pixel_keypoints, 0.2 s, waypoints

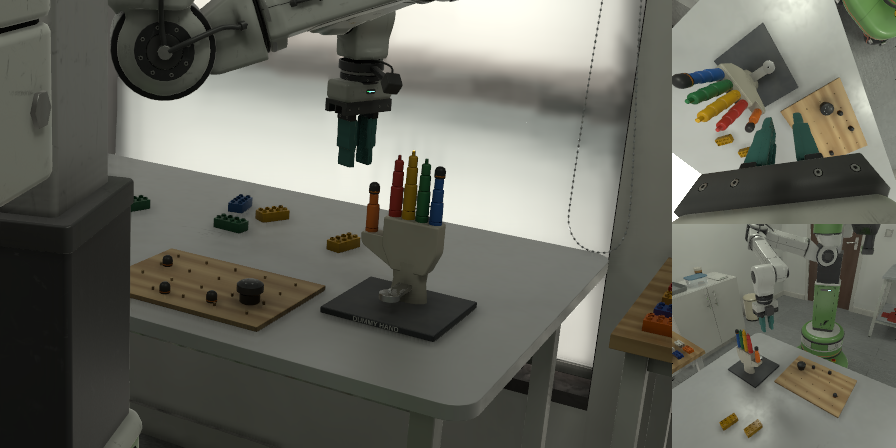R 30 -105 1691, -6 95 29, -75 15 -64, 27. Base. Camera 651, 6 -95 -29

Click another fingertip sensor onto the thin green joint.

R491306500498416500474421501 B500500500
